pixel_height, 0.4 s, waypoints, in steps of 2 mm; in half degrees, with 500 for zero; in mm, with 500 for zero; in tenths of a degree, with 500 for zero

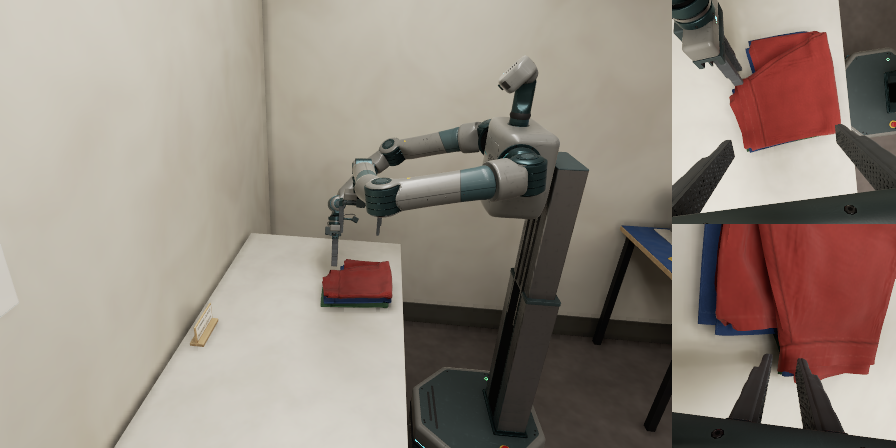R 19 993 1722, -2 89 -45, -4 -45 -89, 30. L 111 764 1584, 1 100 10, 99 1 -10, 128. Base. Camera 1869, 1 42 91, 100 -3 0

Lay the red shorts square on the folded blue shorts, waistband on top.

R333266432527497499500 L359229552 B500500500
